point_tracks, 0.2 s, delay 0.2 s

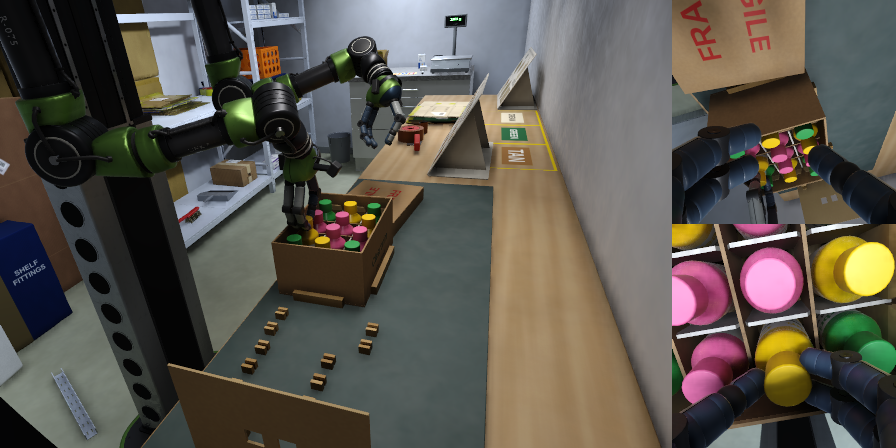R -61 -10 836, 4 91 42, -40 40 -82, 19, tips 0 -18 145, 12 19 146, -12 18 147. L 104 -200 977, -9 99 -9, 76 1 -65, 30, tips 0 24 145, 12 -23 146, -12 -23 147. Base. Camera 496, -7 -89 -45
0: (300.1, 160.6, 0.785)
1: (309.2, 214.3, 0.852)
2: (300.3, 221.9, 0.819)
3: (0.000, -0.018, 0.145)
4: (0.012, 0.019, 0.146)
5: (-0.012, 0.018, 0.147)
10: (383.1, 90.0, 0.988)
11: (388.0, 137.4, 0.961)
12: (370.3, 140.0, 0.993)
13: (0.000, 0.024, 0.145)
14: (0.012, -0.023, 0.146)
15: (-0.012, -0.023, 0.147)
base: (0.000, 0.000, 0.000)

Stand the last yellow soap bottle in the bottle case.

0: (300.0, 166.6, 0.790)
1: (308.0, 220.8, 0.851)
2: (302.5, 225.7, 0.831)
3: (0.000, -0.004, 0.140)
4: (0.012, 0.007, 0.142)
5: (-0.012, 0.006, 0.142)
10: (383.2, 90.1, 0.988)
11: (388.0, 137.5, 0.961)
12: (370.4, 140.0, 0.993)
